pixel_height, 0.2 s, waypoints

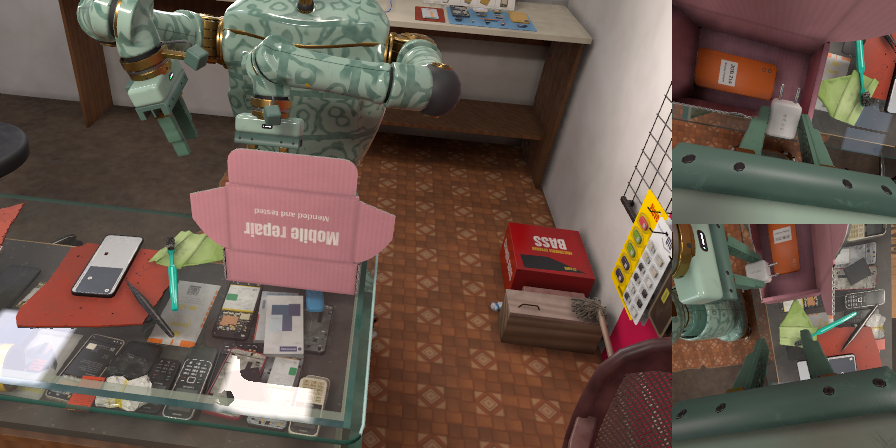R -216 431 816, 30 95 7, -4 9 -100, 40. L -92 534 856, -4 94 -33, -99 0 12, 35. Base. Camera 661, 3 58 81, 100 -6 0

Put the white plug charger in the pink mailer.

R185139230 L262202105500500500466
